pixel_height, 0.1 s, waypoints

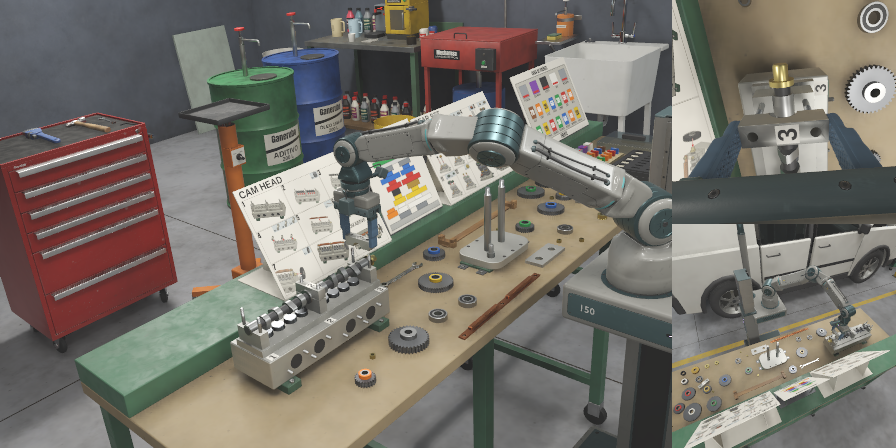R -4 692 1505, 0 100 0, 72 0 -69, 75. Base. Camera 906, -4 40 92, 100 9 0

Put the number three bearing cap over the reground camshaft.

R359246190500501500490 B499500500
